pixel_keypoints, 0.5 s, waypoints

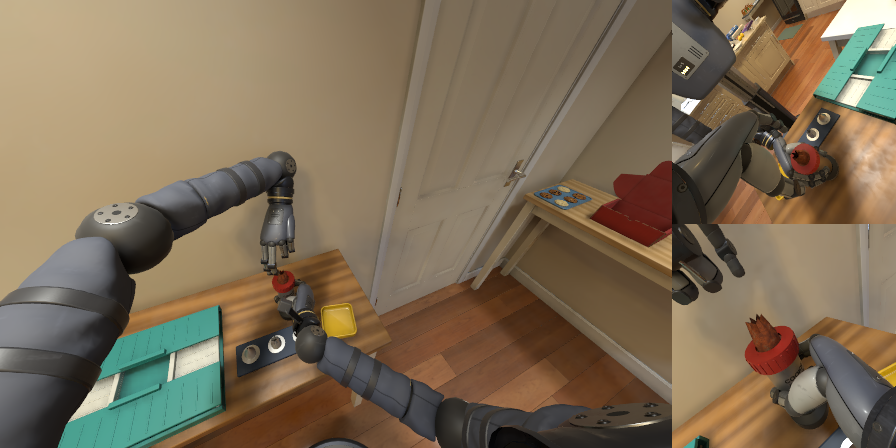R -160 205 672, -77 10 63, 46 -61 65, 24, tips 16 26 123, 23 62 124, 7 67 125, -10 44 56, -22 42 51. L -150 82 574, 0 76 65, 5 -65 76, 78, tips 15 0 125, 24 -93 126, 6 -94 125, -10 -40 66, -21 -39 59. Base. Camera 1563, 0 -76 -65

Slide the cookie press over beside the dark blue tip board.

R474606499443606507449595492t500536486i499488496m498480491r500499499l500500500 L435511524447542515439583527t500497500i500504500m500504500r500500500l500500500 B500500500
